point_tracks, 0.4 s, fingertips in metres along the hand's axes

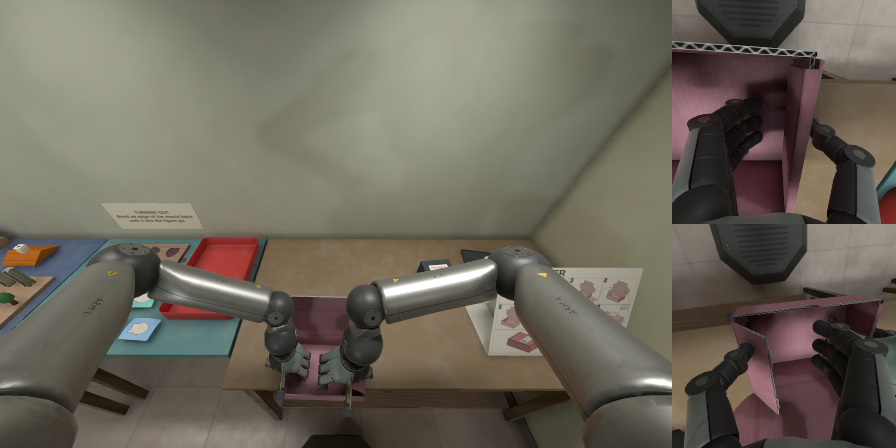R 15 394 580, -15 73 67, -99 -13 -8, 69, tips 0 -45 145, 23 41 147, 0 41 146, -23 40 147. L -140 439 682, -5 75 66, -100 -6 0, 49, tips 0 34 145, 23 -33 147, 0 -33 147, -23 -33 146. Base. Head 0 41. Camera 803, 0 -75 -66
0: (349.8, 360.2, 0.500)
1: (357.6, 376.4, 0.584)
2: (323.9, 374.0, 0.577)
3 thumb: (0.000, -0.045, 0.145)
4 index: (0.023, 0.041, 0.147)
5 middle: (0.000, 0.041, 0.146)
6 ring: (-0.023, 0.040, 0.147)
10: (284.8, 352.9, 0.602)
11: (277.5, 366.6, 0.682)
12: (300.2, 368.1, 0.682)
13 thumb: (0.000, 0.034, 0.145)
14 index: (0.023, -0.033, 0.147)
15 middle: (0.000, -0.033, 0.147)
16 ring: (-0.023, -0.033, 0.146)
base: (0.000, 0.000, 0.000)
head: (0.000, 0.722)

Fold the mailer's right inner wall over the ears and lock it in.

0: (344.5, 363.0, 0.516)
1: (347.2, 378.6, 0.601)
2: (316.8, 375.5, 0.588)
3 thumb: (0.000, -0.039, 0.145)
6 ring: (-0.023, 0.041, 0.147)
10: (286.1, 354.6, 0.609)
11: (276.8, 367.9, 0.687)
12: (300.8, 369.8, 0.688)
14 index: (0.023, -0.037, 0.148)
15 middle: (0.000, -0.037, 0.149)
16 ring: (-0.023, -0.042, 0.148)
head: (0.000, 0.724)
